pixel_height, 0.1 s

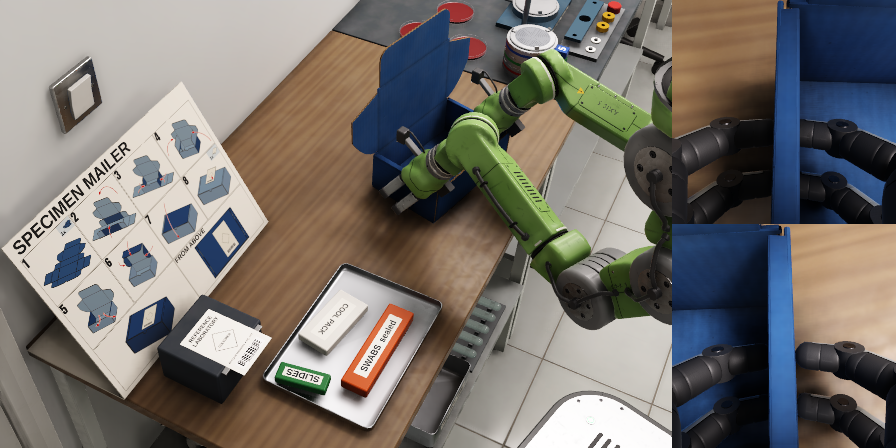R 262 1113 1305, -42 84 35, 67 3 74, 13, tips 19 -14 131, 18 15 131, -18 15 131, -18 -14 131. L 119 1112 1142, -41 83 38, 67 -1 74, 4, tips 19 9 130, 18 -11 130, -18 -11 130, -18 9 130. Base. Camera 1129, 0 72 69, 100 0 0

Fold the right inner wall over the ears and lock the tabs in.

R465139003503500502507t500495500i500504499m500506500r500495500 L397195010501500502496t500494496i500511494m500511494r500489493 B500500500
